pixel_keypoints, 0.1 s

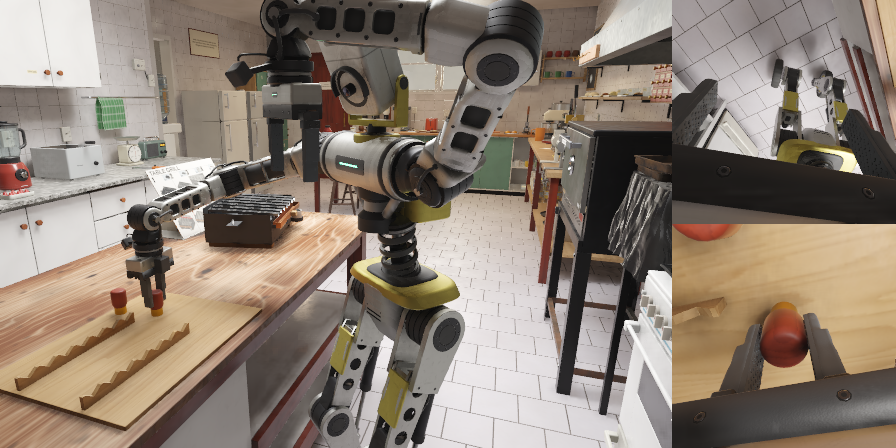R -449 186 1114, 1 96 27, 32 -26 91, 34. L -65 -85 677, 1 96 27, -49 -23 84, 110. Base. Camera 527, -1 -96 -27

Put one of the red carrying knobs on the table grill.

R314540499317610513322605485
